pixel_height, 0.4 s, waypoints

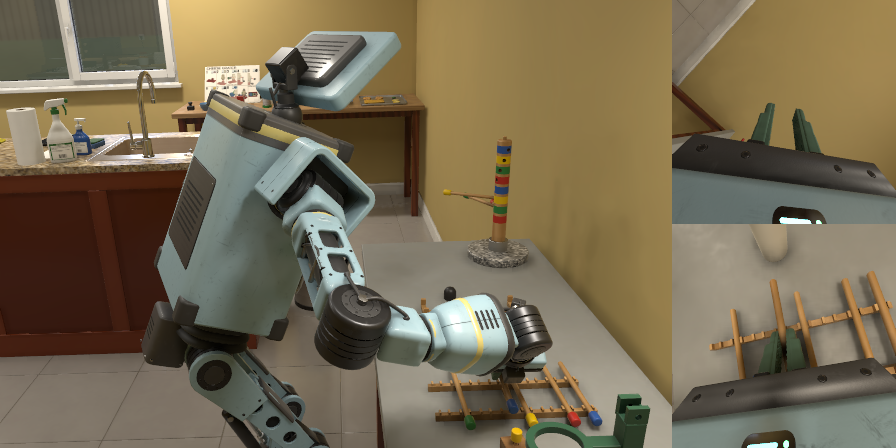R 297 681 986, 1 80 61, 100 0 -2, 9. L -186 467 2153, 83 38 41, 15 -86 48, 27. Base. Camera 732, -1 34 94, 100 3 0

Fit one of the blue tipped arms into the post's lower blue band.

R512321122544525502492 L289142265 B500500500
